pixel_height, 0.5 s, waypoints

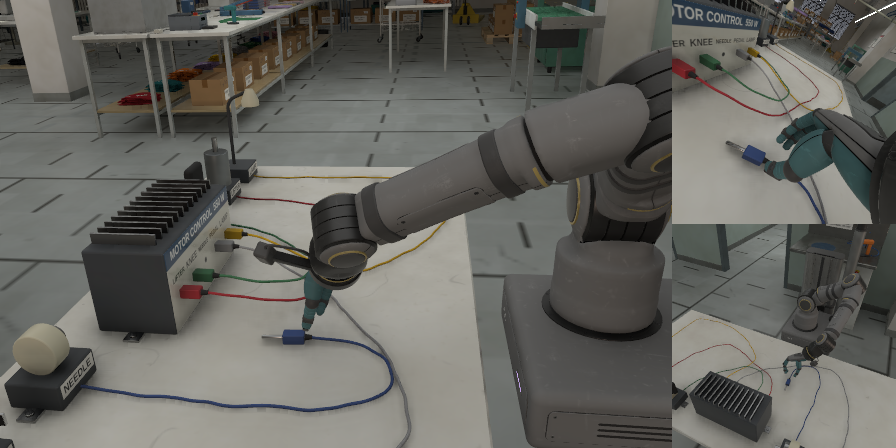R -51 432 688, -31 95 6, 20 0 98, 29, tips 13 19 105, 18 60 105, 3 60 105. Base. Camera 477, -2 40 92, 100 4 0

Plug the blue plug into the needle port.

R302331017500500500501t499500500i500500500m500499500 B500500500
